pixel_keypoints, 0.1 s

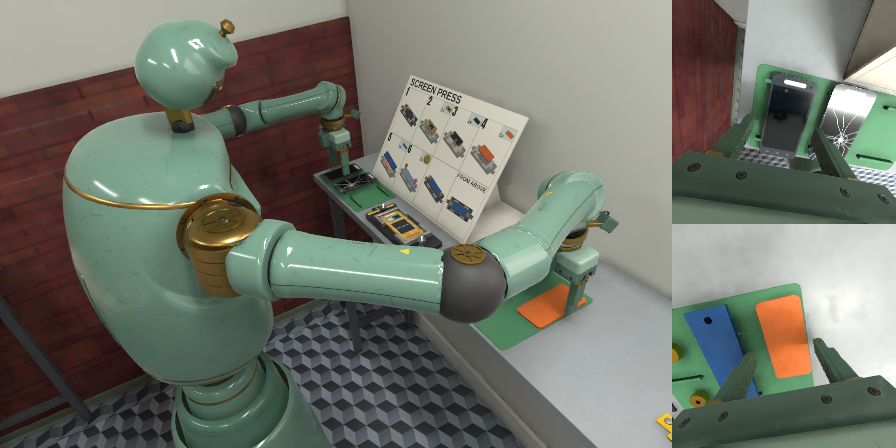R 391 125 808, 13 81 58, 47 46 -75, 76. L 10 -176 1327, 14 81 56, 43 46 -77, 76. Base. Camera 646, -13 -81 -57

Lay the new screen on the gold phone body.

R722524500 L498358502510422505497406500 B500500500
